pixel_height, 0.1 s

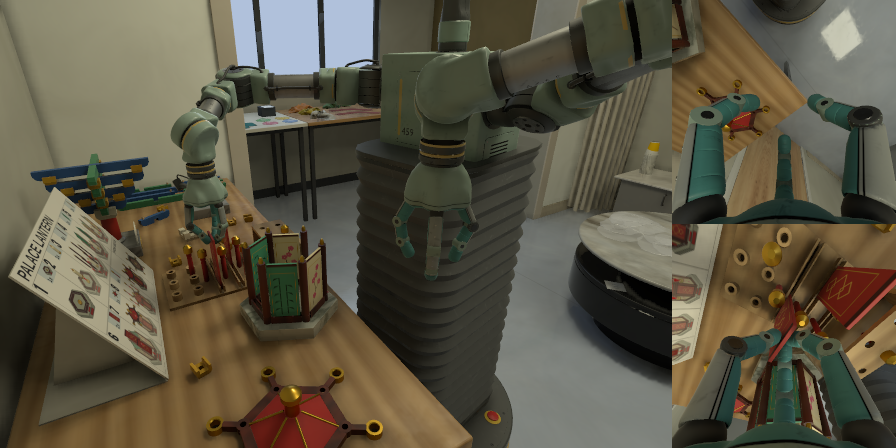R -297 395 806, 0 100 0, 88 0 47, 4, tips 0 -12 147, 7 5 146, -7 5 146. L 140 292 513, 0 100 0, 96 0 28, 62, tips 0 39 147, 33 -20 147, -34 -19 147. Base. Camera 532, -1 41 91, 100 2 0

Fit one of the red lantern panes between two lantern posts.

R210230154500500500525t500530479i470481471m532480470 L430256240500500500501t500500500i500500500m500500500
